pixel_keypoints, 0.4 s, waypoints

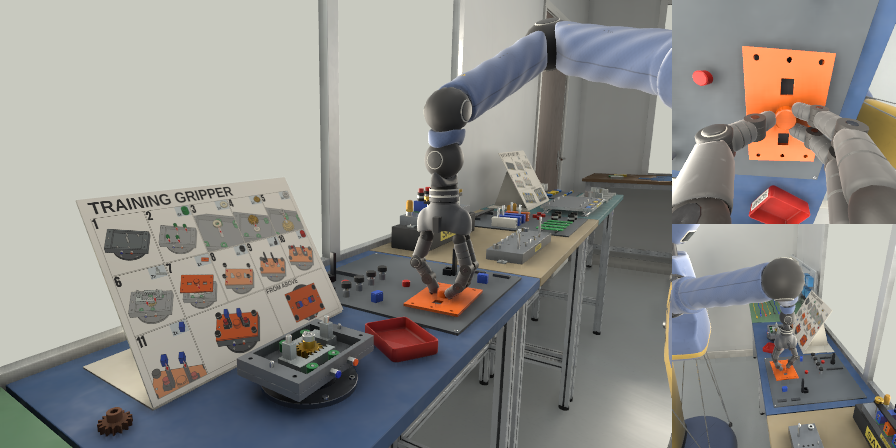R 226 130 963, 4 99 17, 84 6 -54, 18, tips 0 -21 176, 15 19 178, -15 18 178. Base. Camera 342, -1 -98 -19

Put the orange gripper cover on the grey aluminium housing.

R604470483599555479610556488t500519492i500483494m500485494 B500500500
